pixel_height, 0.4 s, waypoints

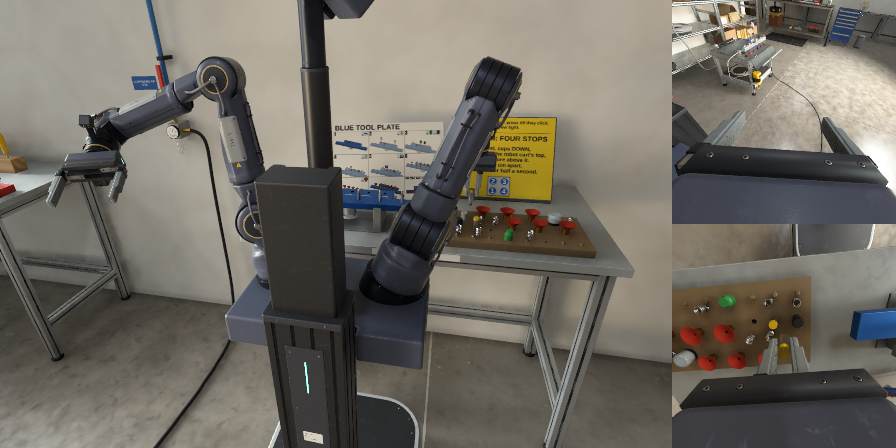R 388 488 1130, 0 100 0, -97 0 24, 17. L -538 311 770, 9 41 -91, -100 0 -10, 110. Base. Camera 608, -2 46 89, 100 4 0

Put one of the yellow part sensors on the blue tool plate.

R424174163500500500483 L082197297 B500500500
